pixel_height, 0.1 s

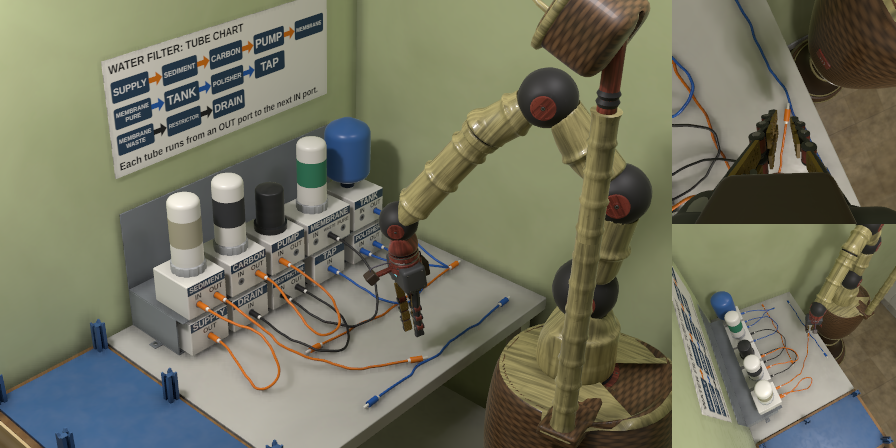R 174 1318 1838, 17 98 7, 38 0 -92, 20. Camera 1418, 0 50 87, 100 0 0

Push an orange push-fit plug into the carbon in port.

R421328089500511500500
